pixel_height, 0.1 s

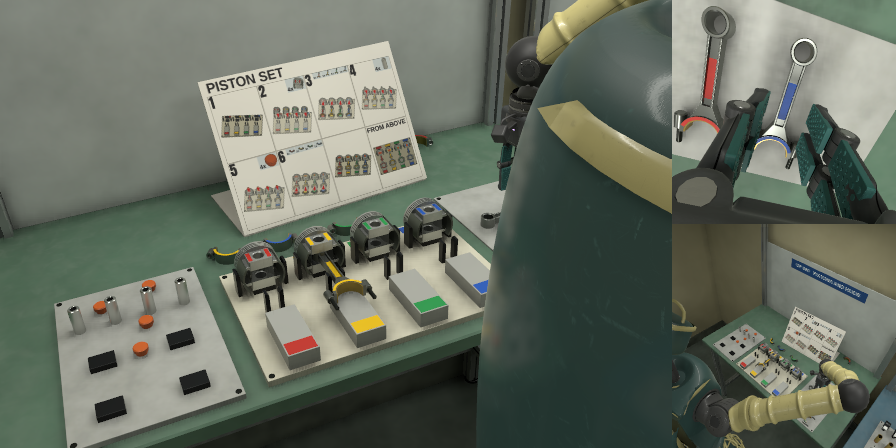R 310 608 1100, 0 100 0, -39 0 92, 38. Base. Camera 675, -3 52 85, 100 5 0

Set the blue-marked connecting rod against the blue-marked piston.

R518184064501500500500 B500500500
